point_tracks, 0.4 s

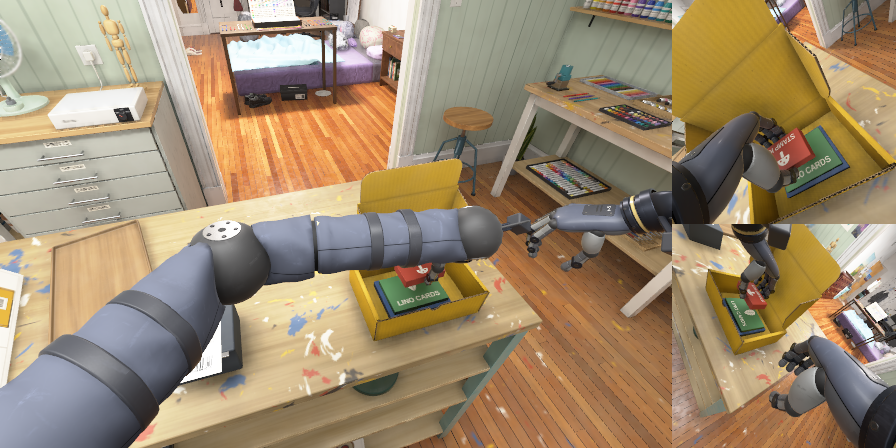R 403 63 595, -4 72 69, -78 -46 43, 40, tips 15 19 124, 21 74 125, 4 75 125, -13 75 122, -28 77 109. L 170 88 628, 2 74 67, 28 64 -72, 44, tips 15 -19 124, 21 -78 125, 4 -78 125, -13 -78 121, -28 -75 109. Base. Head -1 42. Camera 591, 0 -74 -67
0: (587.7, 208.3, 0.512)
1: (567.2, 264.7, 0.582)
2: (532.9, 248.5, 0.608)
3: (0.015, 0.019, 0.124)
4: (0.021, 0.074, 0.125)
5: (0.004, 0.075, 0.125)
6: (-0.013, 0.075, 0.122)
7: (-0.028, 0.077, 0.109)
10: (431.7, 222.3, 0.548)
11: (428.6, 279.7, 0.605)
12: (413.3, 256.0, 0.651)
13: (0.015, -0.019, 0.124)
14: (0.021, -0.078, 0.125)
15: (0.004, -0.078, 0.125)
16: (-0.013, -0.078, 0.121)
17: (-0.028, -0.075, 0.109)
base: (0.000, 0.000, 0.000)
head: (-0.019, 0.731)

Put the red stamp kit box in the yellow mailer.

0: (587.6, 208.3, 0.511)
1: (567.1, 264.7, 0.581)
2: (532.7, 248.5, 0.607)
7: (-0.028, 0.076, 0.109)
10: (426.4, 239.7, 0.588)
11: (420.9, 289.0, 0.651)
12: (410.2, 271.2, 0.686)
13: (0.016, -0.047, 0.116)
14: (0.020, -0.061, 0.122)
15: (0.004, -0.070, 0.123)
16: (-0.012, -0.076, 0.122)
17: (-0.028, -0.074, 0.109)
